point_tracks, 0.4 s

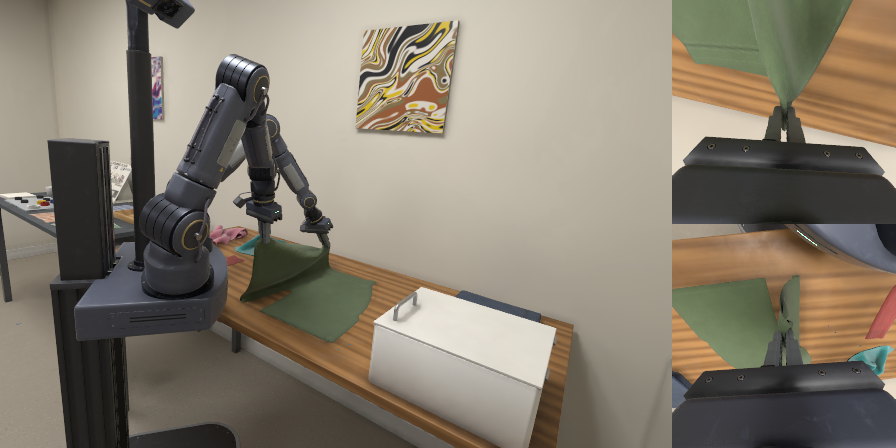R -224 46 1154, -4 91 40, -81 -27 52, 5. L -42 84 1530, 32 81 49, -82 -2 58, 7. Base. Camera 550, 8 -97 -23
0: (262.6, 201.9, 1.105)
1: (266.8, 238.7, 1.147)
2: (261.2, 236.4, 1.160)
10: (315.0, 219.7, 1.471)
11: (322.5, 242.9, 1.537)
12: (327.6, 243.3, 1.522)
base: (0.000, 0.000, 0.000)

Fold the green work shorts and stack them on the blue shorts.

0: (259.7, 201.2, 1.112)
1: (264.1, 237.9, 1.154)
2: (258.1, 235.4, 1.168)
10: (312.3, 219.1, 1.477)
11: (319.9, 242.2, 1.544)
12: (325.0, 242.6, 1.528)
base: (0.007, -0.009, 0.001)
